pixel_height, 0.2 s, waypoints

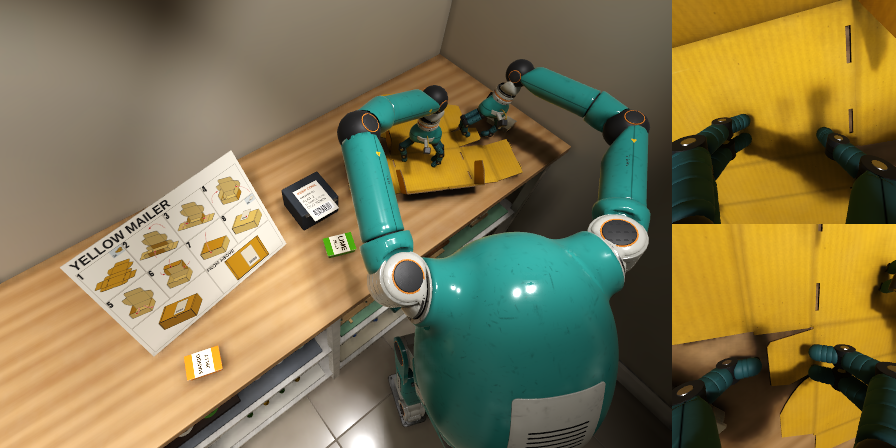R 437 949 930, -27 96 -4, -95 -28 -14, 45, tips 0 -31 130, 12 32 131, -12 32 131. L 255 958 836, 1 100 1, -99 1 13, 72, tips 0 45 145, 12 -45 146, -12 -44 147. Base. Camera 976, 0 85 53, 100 0 0

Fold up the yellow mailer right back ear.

R473136015499500503502t500499500i500500500m500500500 L417162000499500501504t500500501i500491501m500502501 B500500500
